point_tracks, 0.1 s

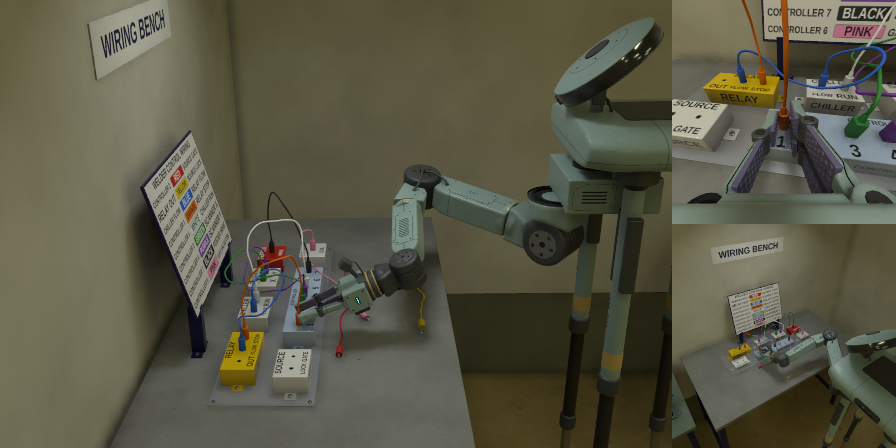R -66 197 1685, -91 40 7, -9 -37 93, 14. Base. Camera 877, -3 -93 -37
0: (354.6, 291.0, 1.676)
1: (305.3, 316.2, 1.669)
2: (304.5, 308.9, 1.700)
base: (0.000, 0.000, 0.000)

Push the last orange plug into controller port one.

0: (354.6, 291.8, 1.677)
1: (305.5, 318.5, 1.663)
2: (304.3, 308.2, 1.708)
